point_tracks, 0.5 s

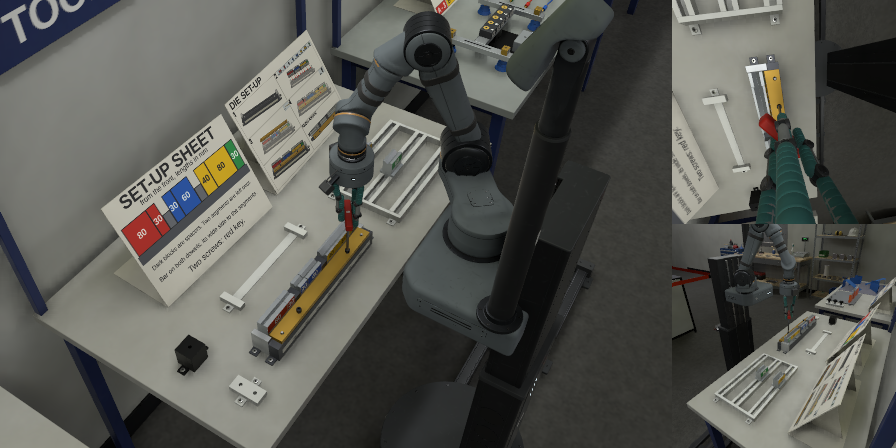R 35 -20 1727, 0 69 73, 100 -4 4, 27. Base. Camera 2295, 0 -68 -73
0: (350.3, 178.4, 1.640)
1: (339.6, 215.2, 1.727)
2: (359.0, 214.5, 1.728)
base: (0.000, 0.000, 0.000)

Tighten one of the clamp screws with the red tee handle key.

0: (349.6, 179.7, 1.637)
1: (344.9, 211.0, 1.736)
2: (351.8, 221.1, 1.714)
